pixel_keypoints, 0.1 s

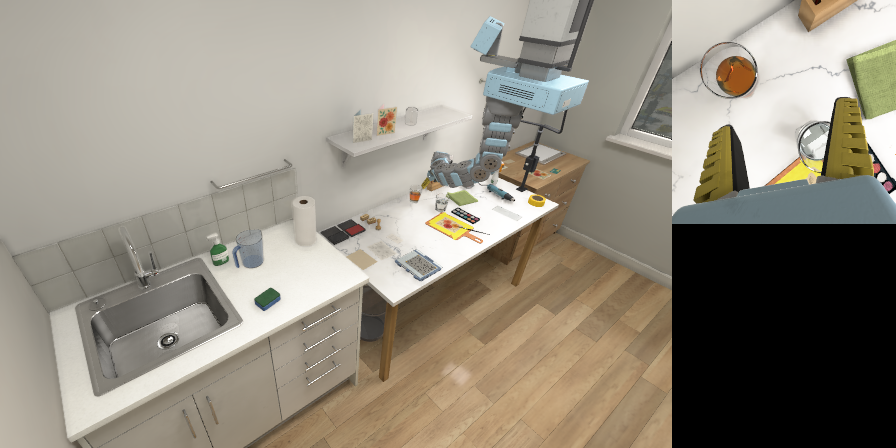R 612 -249 2428, 4 50 86, 95 -30 13, 92. Base. Camera 1361, 0 -82 -58

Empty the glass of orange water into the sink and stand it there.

R590426499578443503594436502 B500500500
